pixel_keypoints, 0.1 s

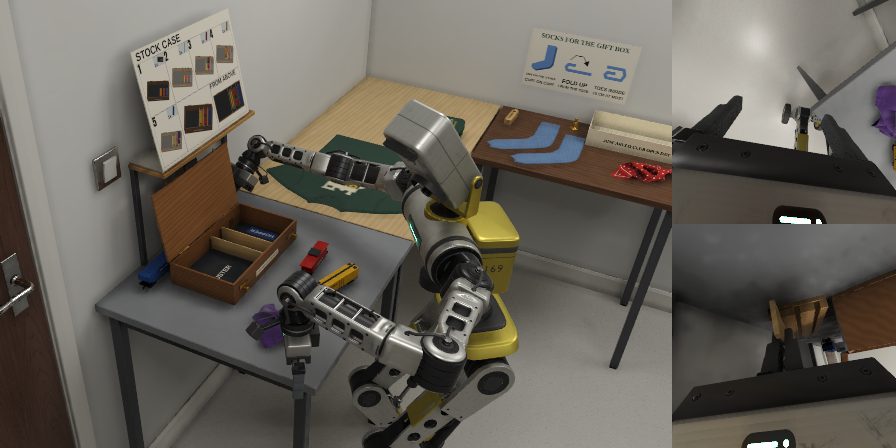R -351 -66 2172, -54 84 -7, 71 41 -57, 4. L -84 300 1428, -6 83 55, -15 -55 82, 110. Base. Camera 1199, 6 -83 -55

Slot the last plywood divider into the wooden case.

R409415499386461498389464500 B500500500
